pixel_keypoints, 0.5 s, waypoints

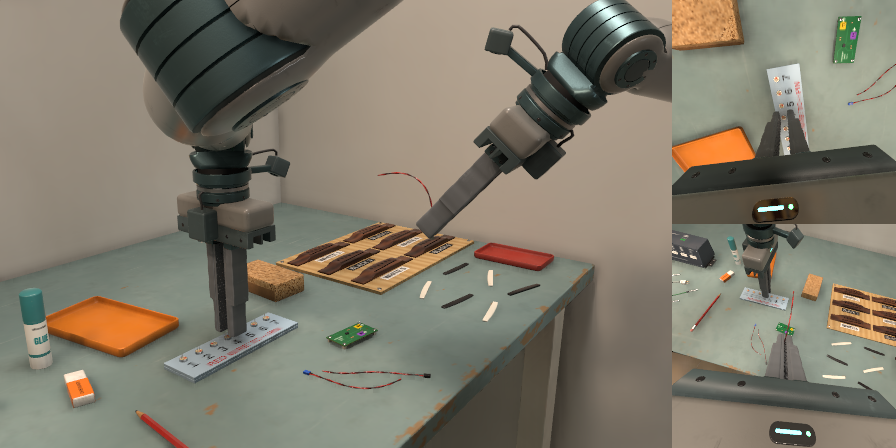R 111 -1 699, -58 65 50, 49 -21 85, 2. L -136 128 782, 0 96 27, 78 17 -60, 14. Camera 1167, -1 -96 -28

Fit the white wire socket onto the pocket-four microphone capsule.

R668388500592499503597495497 L389522505403658505386648505
